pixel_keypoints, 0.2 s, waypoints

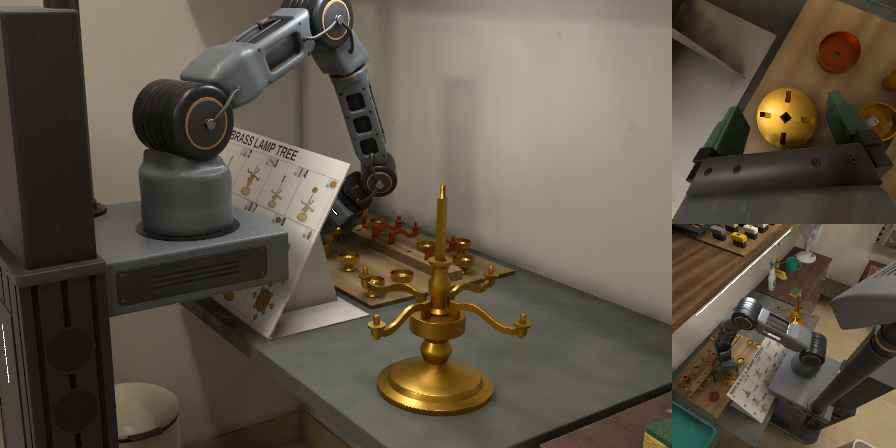R -45 17 1669, -68 61 42, 33 -26 91, 94. Base. Camera 533, 1 -96 -28

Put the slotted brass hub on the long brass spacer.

R517468503467534503486511503 B500500500
